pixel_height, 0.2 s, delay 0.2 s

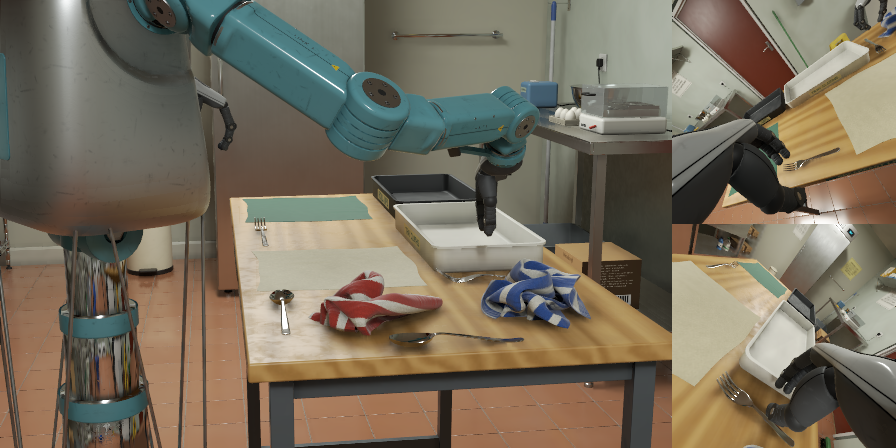R 250 339 1559, -1 100 0, 4 0 100, 24, tips 15 28 124, 21 65 125, 4 68 125. L -250 237 1860, -1 100 0, -87 -1 -49, 45, tips 15 -17 124, 21 -77 125, 4 -77 125. Base. Camera 437, 0 21 98, 100 1 0

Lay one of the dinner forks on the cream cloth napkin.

R490255044500500499492t500503500i500499500m500498500 L208143200500500500501t500500500i500500500m500500500 B500500500
